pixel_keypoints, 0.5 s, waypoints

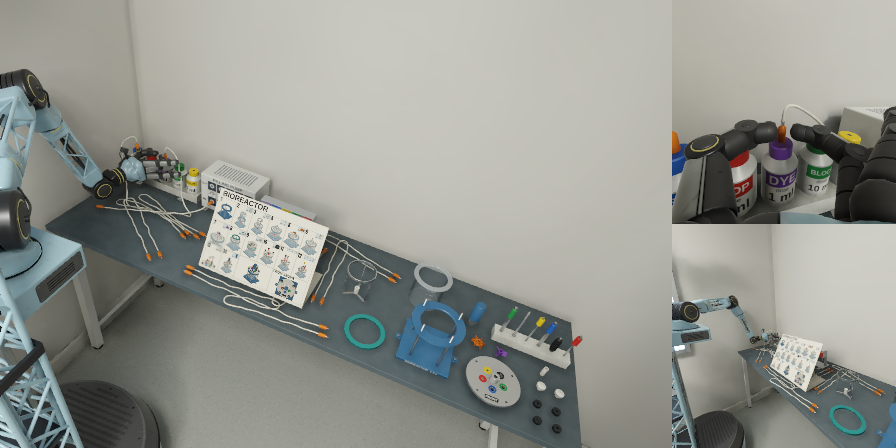R -733 -289 1827, 60 -53 60, 80 47 -38, 14, tips 0 -20 157, 30 125 156, 0 18 160, -30 124 157. Base. Camera 2015, 17 -76 -62

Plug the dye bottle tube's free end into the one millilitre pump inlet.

R283385449308385469311389473t500499500i500499500m500500500r500500500 B500500500
